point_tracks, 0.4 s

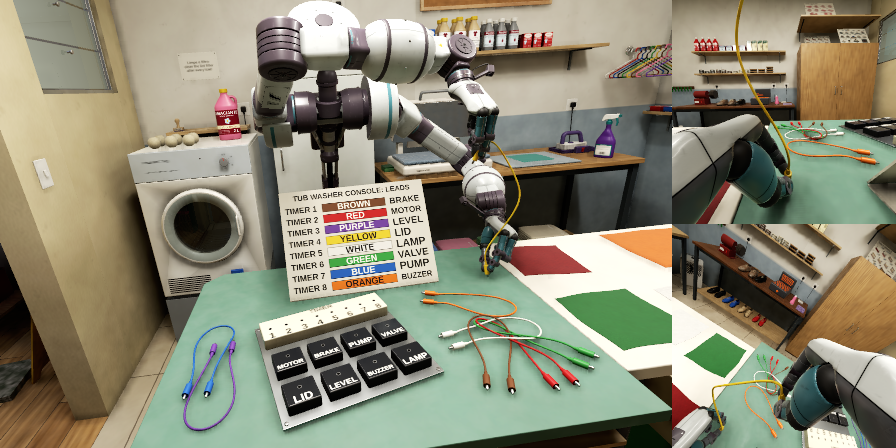R 356 -185 916, 7 93 36, 11 35 -93, 0, tips 23 44 153, 26 71 155, 9 55 79. L 437 119 1043, -39 91 -17, -31 4 95, 0, tips 21 -44 153, 24 -70 154, 9 -54 84. Base. Camera 536, -7 -93 -35
0: (480.3, 98.8, 0.873)
1: (474.9, 148.5, 0.925)
2: (478.7, 149.8, 0.907)
3: (0.023, 0.044, 0.153)
4: (0.026, 0.071, 0.155)
5: (0.009, 0.055, 0.079)
10: (501.2, 226.6, 1.063)
11: (485.7, 264.5, 1.052)
12: (490.7, 265.0, 1.034)
13: (0.021, -0.044, 0.153)
14: (0.024, -0.070, 0.154)
15: (0.009, -0.054, 0.084)
base: (0.000, 0.000, 0.000)

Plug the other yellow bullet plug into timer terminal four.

0: (472.1, 103.9, 0.856)
1: (468.2, 154.1, 0.909)
2: (471.9, 155.5, 0.890)
3: (0.026, 0.063, 0.147)
4: (0.028, 0.051, 0.147)
10: (501.5, 223.4, 1.060)
11: (485.9, 261.4, 1.049)
12: (491.0, 261.8, 1.030)
13: (0.024, -0.062, 0.147)
14: (0.027, -0.052, 0.148)
15: (0.009, -0.054, 0.079)
